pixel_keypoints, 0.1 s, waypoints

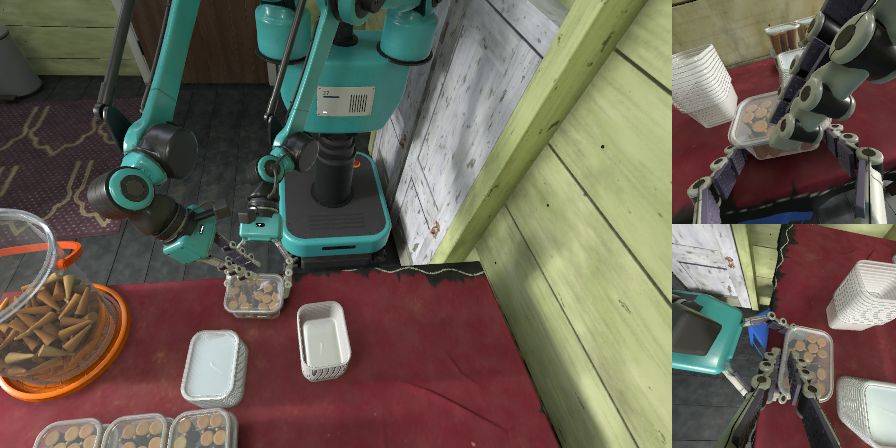R -169 87 655, 53 51 67, 0 80 -61, 13. L -158 140 689, -2 99 -17, -100 -3 -6, 95. Camera 658, 7 -61 -79

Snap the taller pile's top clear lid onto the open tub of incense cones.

R362527478414562478412581483 L425514500396600500449602500
